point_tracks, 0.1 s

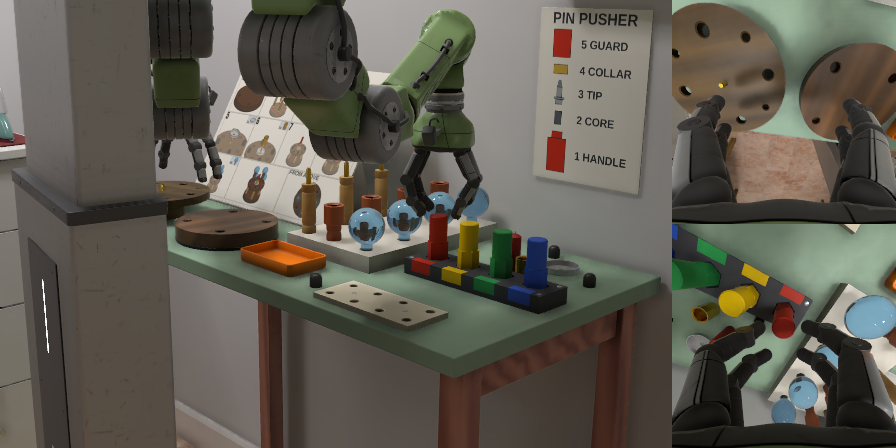R 163 -27 1471, 0 97 25, -94 -9 33, 39, tips 19 -28 147, 18 27 147, -18 23 146, -18 -23 146. L -283 -102 1741, 0 97 25, 77 16 -62, 126, tips 18 74 147, 18 -74 147, -18 -74 147, -18 74 147. Base. Camera 448, 0 -97 -25
0: (442.4, 128.5, 1.441)
1: (458.9, 206.9, 1.462)
2: (421.7, 203.9, 1.481)
3: (0.019, -0.028, 0.147)
4: (0.018, 0.027, 0.147)
5: (-0.018, 0.023, 0.146)
6: (-0.018, -0.023, 0.146)
10: (178.2, 101.9, 1.711)
11: (208.2, 172.5, 1.696)
12: (154.9, 162.5, 1.786)
13: (0.018, 0.074, 0.147)
14: (0.018, -0.074, 0.147)
15: (-0.018, -0.074, 0.147)
16: (-0.018, 0.074, 0.147)
base: (0.000, 0.000, 0.000)

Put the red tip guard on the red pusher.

0: (437.9, 117.0, 1.416)
1: (454.4, 197.0, 1.437)
2: (417.2, 194.1, 1.456)
3: (0.019, -0.027, 0.147)
5: (-0.018, 0.026, 0.147)
6: (-0.018, -0.026, 0.147)
10: (178.0, 101.9, 1.710)
11: (208.1, 172.6, 1.696)
12: (154.7, 162.5, 1.786)
